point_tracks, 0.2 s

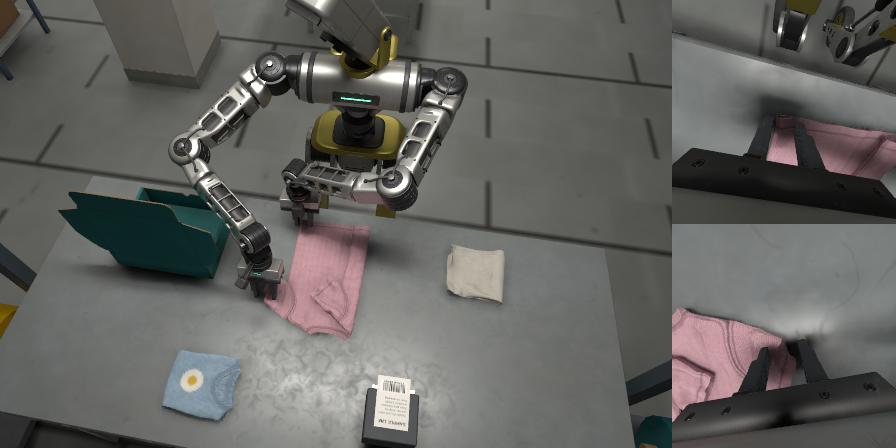R -191 189 1284, 2 74 67, -99 -9 14, 39. L -96 -6 1412, 4 61 79, 99 10 -13, 30. Base. Camera 1207, 0 -54 -84
0: (258.7, 262.3, 1.204)
1: (275.0, 294.0, 1.280)
2: (254.1, 291.5, 1.288)
10: (298.8, 194.3, 1.318)
11: (311.2, 221.7, 1.409)
12: (294.8, 220.1, 1.416)
base: (0.000, 0.000, 0.000)

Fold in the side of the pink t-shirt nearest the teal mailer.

0: (259.0, 262.6, 1.205)
1: (275.2, 294.3, 1.281)
2: (254.4, 291.9, 1.289)
10: (298.9, 194.7, 1.320)
11: (311.2, 222.1, 1.411)
12: (294.9, 220.5, 1.417)
